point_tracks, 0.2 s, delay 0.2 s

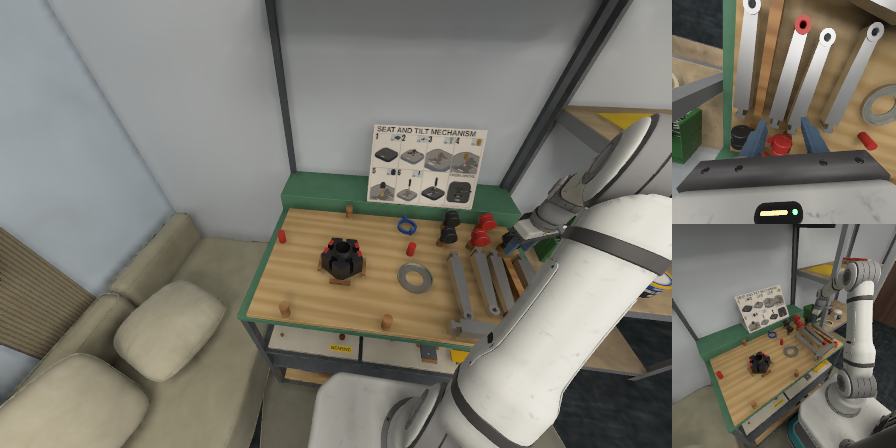R 531 72 722, 2 62 78, -98 18 -12, 48. Base. Camera 737, 0 -71 -70
0: (542.1, 222.1, 0.628)
1: (526.1, 245.4, 0.726)
2: (505.6, 249.9, 0.718)
base: (0.000, 0.000, 0.000)

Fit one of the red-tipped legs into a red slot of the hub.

0: (529.1, 230.9, 0.682)
1: (517.6, 254.1, 0.774)
2: (494.9, 251.8, 0.781)
